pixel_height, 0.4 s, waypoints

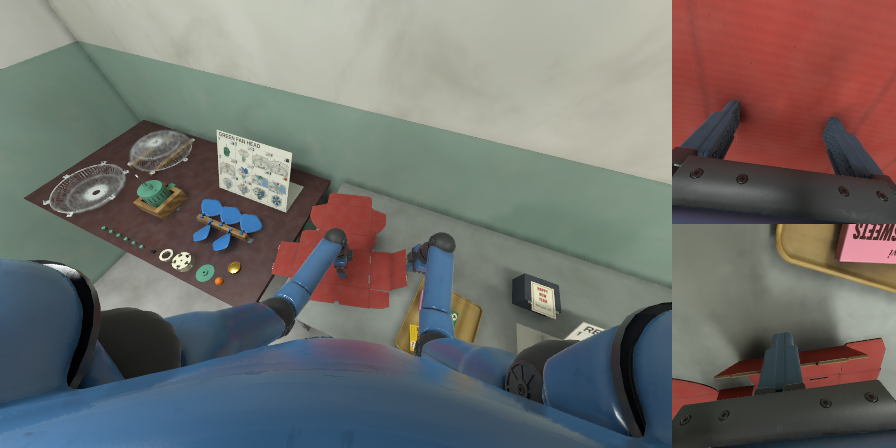R 291 849 335, -20 98 3, -13 0 -99, 0. L 37 894 369, 17 99 -2, 13 0 99, 94. Base. Camera 911, 0 84 54, 100 0 0

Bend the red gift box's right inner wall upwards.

R393265062499500497500 L343265007500501499501 B500500500
